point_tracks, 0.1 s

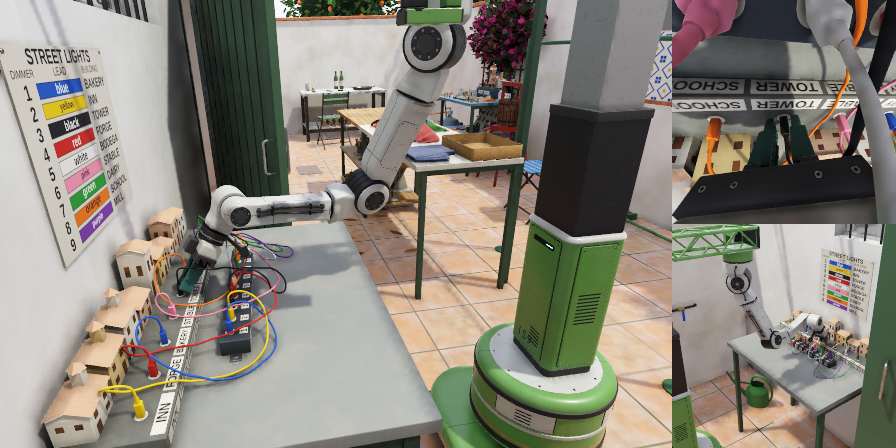R -363 144 1008, -50 86 8, 44 33 -84, 21. Base. Camera 562, -3 -92 -38
0: (208.5, 239.9, 0.999)
1: (183.9, 278.8, 1.025)
2: (186.1, 286.3, 0.991)
base: (0.000, 0.000, 0.000)

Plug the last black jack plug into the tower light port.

0: (211.3, 228.8, 0.992)
1: (186.5, 268.3, 1.019)
2: (188.9, 275.5, 0.984)
